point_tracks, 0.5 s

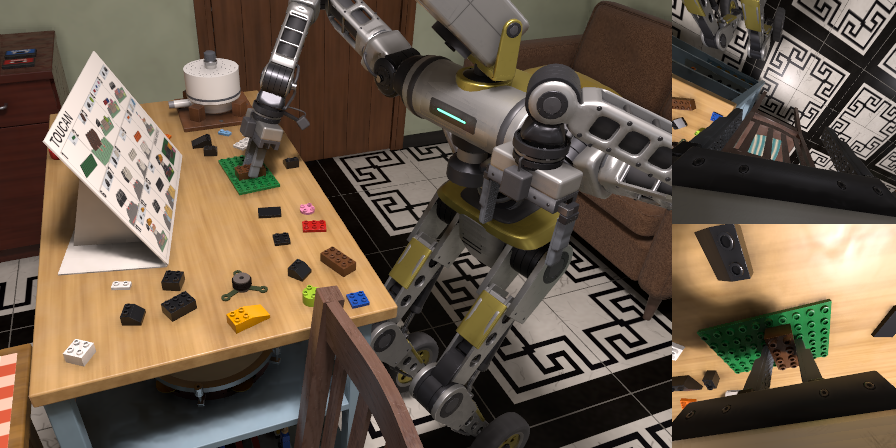R -192 -127 1326, -32 85 42, 43 53 -73, 31. L 258 14 830, -2 82 57, 58 48 -66, 110. Base. Camera 1509, 2 -82 -57
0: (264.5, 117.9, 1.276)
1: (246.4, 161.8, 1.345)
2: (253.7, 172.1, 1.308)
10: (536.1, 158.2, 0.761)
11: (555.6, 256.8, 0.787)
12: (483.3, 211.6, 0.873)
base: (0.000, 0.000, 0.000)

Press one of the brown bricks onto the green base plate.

0: (264.5, 117.4, 1.275)
1: (245.6, 160.3, 1.348)
2: (254.4, 172.8, 1.303)
